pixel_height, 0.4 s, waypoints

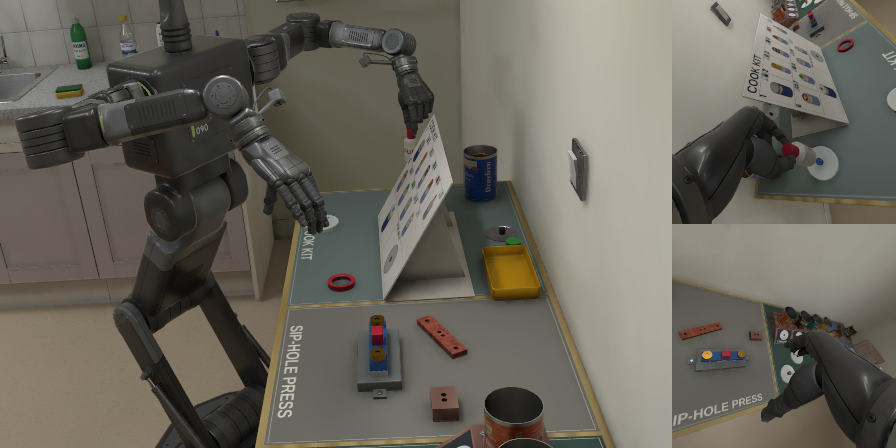R -118 589 1269, 1 100 0, 80 0 -61, 96, tips 15 -12 123, 21 106 124, 4 106 125, -13 107 122, -28 104 102. L 135 725 2029, -1 100 0, -30 0 95, 9, tips 15 -29 124, 15 -61 125, 7 -45 63, -10 -43 56, -22 -41 51. Base. Camera 925, -4 43 90, 100 8 0

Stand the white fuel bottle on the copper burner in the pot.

R294215335 L470111238501468500491t501488496i501512496m500500501r500501500l500500500 B500500500
